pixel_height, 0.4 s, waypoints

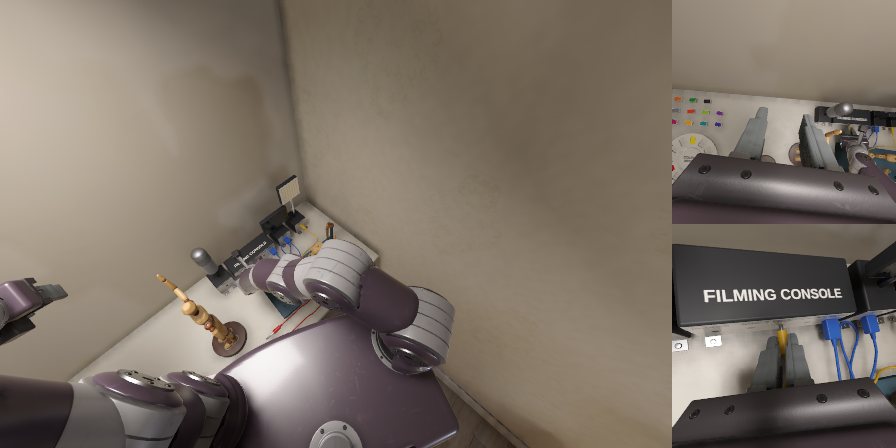R -290 881 423, -15 78 60, 63 -39 67, 11. L -526 444 144, -39 82 43, 74 0 67, 40. Base. Camera 922, 0 82 58, 100 0 0

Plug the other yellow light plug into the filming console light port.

R258264043500500501489 L039301477500500500500 B500500500
